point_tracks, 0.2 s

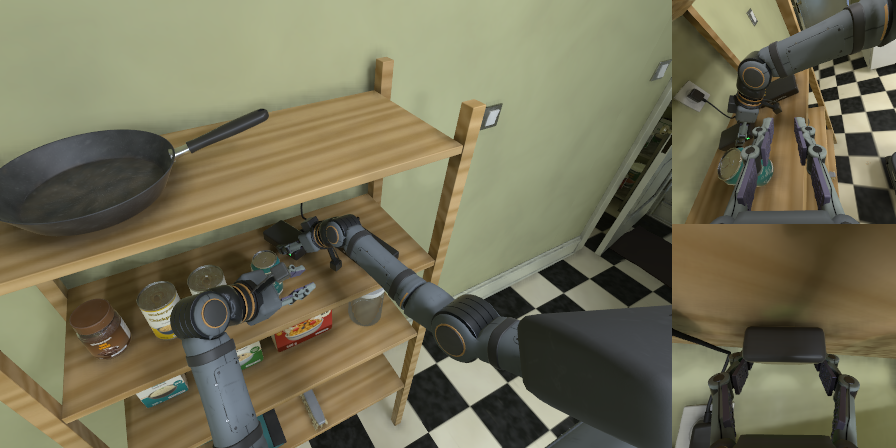R -116 46 999, -59 13 80, -66 49 -57, 73. L -70 112 723, 56 -10 82, 54 80 -27, 28. Camera 709, -1 -76 -65
0: (316.4, 235.1, 0.904)
1: (304.4, 231.1, 1.026)
2: (279.5, 248.9, 0.973)
10: (254.6, 295.9, 0.624)
11: (305.9, 290.0, 0.717)
12: (293.4, 269.6, 0.730)

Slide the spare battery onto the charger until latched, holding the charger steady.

0: (316.2, 234.9, 0.902)
1: (301.8, 232.6, 1.019)
2: (281.8, 246.9, 0.977)
10: (254.5, 296.0, 0.624)
11: (305.7, 290.1, 0.717)
12: (293.3, 269.7, 0.730)
